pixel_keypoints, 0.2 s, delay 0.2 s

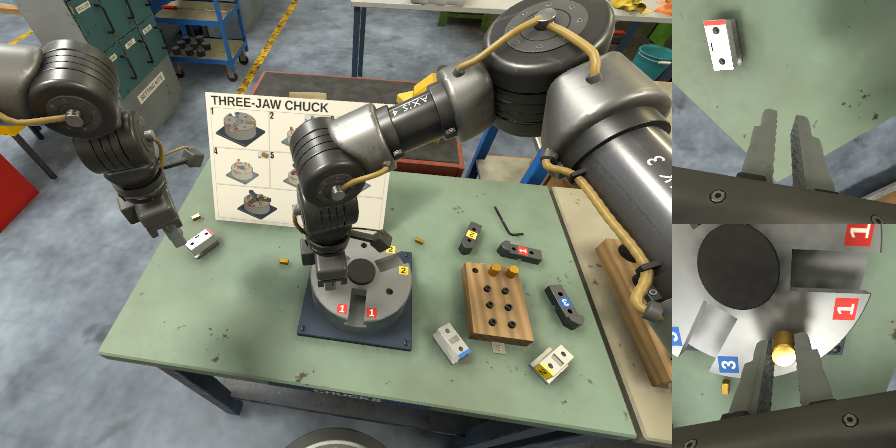R -12 101 615, 0 62 78, 12 78 -62, 19. L -288 21 595, 0 62 79, 53 67 -53, 14. Base. Camera 651, 0 -62 -78

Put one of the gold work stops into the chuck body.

R491524500491562506494597495 L311447500 B500500500
